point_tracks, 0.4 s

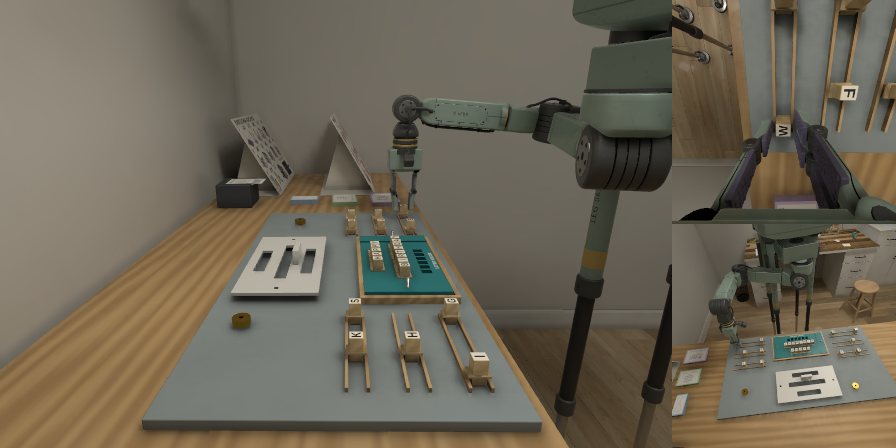R 180 -56 1127, 1 96 30, -100 1 2, 28. Base. Camera 340, -2 -95 -30
0: (403.5, 157.6, 1.091)
1: (411.0, 202.2, 1.126)
2: (392.9, 202.3, 1.128)
base: (0.000, 0.000, 0.000)

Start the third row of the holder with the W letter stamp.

0: (403.6, 157.5, 1.091)
1: (408.4, 202.2, 1.126)
2: (395.5, 202.3, 1.127)
